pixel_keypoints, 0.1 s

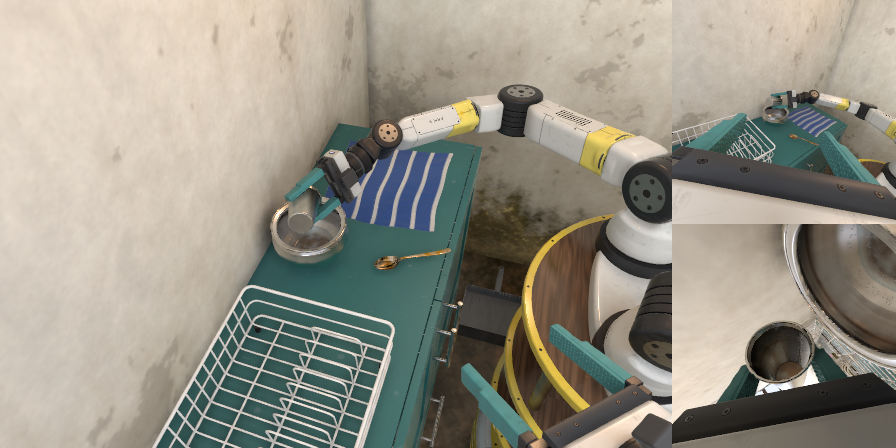R -76 -31 1088, -71 62 -33, 44 75 49, 64. L 201 149 566, -40 -42 82, 91 -30 29, 110. Camera 963, -7 -67 -74

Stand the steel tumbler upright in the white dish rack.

R502426492454458494471497492 L768822500725666500630732500
